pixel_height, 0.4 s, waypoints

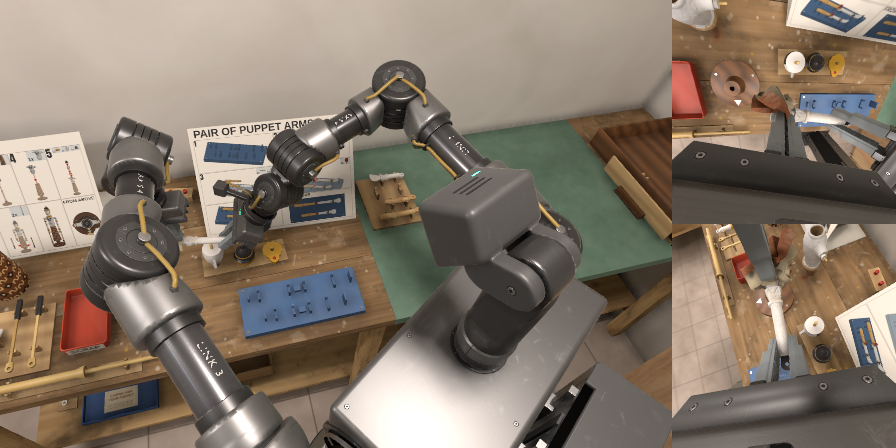R -202 827 573, -60 80 -2, -9 -4 99, 14. L -299 798 562, 15 99 7, 99 -15 7, 2. Base. Camera 1047, 4 80 60, 100 -5 0

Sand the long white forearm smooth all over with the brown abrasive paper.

R225239220500500499486 L171235251501498504498 B500500500
